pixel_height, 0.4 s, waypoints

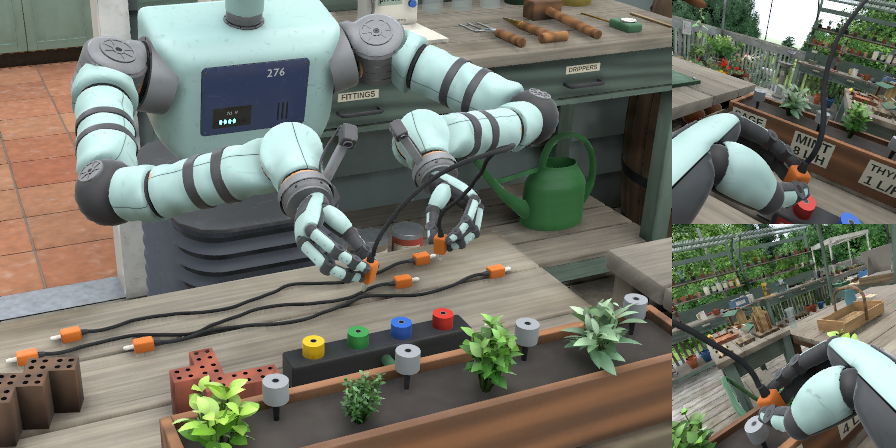R 33 487 932, 75 44 -50, -53 -8 -85, 10, tips 14 26 104, 20 50 105, 5 49 105. L 146 553 1138, -37 49 -79, -89 5 45, 11, tips 14 -26 105, 20 -50 105, 5 -49 105. Camera 684, 0 42 91, 100 -1 0

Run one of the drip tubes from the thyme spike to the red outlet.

R403293189497509483490t503521492i498490496m499491496 L446262119487493512489t502478492i498510497m499510495
